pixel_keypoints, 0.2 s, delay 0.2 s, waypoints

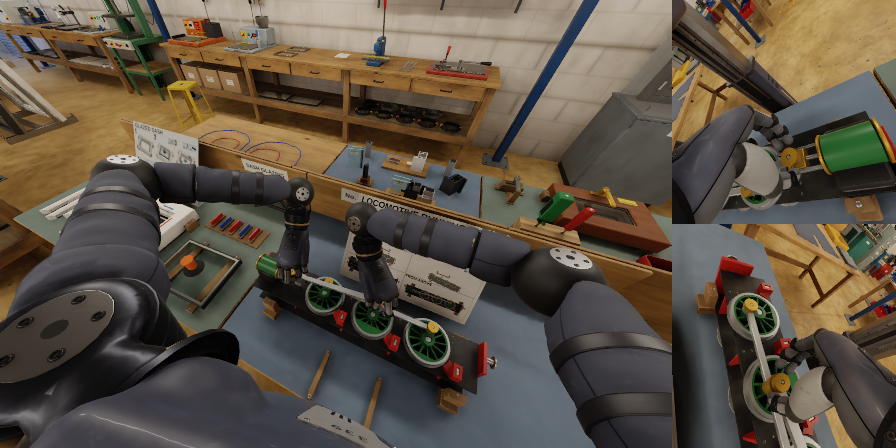R 109 187 561, 0 67 74, 38 69 -62, 32, tips 15 23 124, 24 70 125, 6 71 125, -10 40 66, -21 39 60. L -120 130 613, 0 67 74, 17 -73 66, 32, tips 15 -23 124, 24 -70 126, 6 -70 125, -10 -40 66, -21 -39 59. Base. Camera 721, 0 -67 -74

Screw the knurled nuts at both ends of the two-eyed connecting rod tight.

R549574499539603484544616515t501512499i500490500m500490500r500500500l500501499 L447530498457561491453579506t501489498i500508500m500505499r500500500l500500500 B500500500
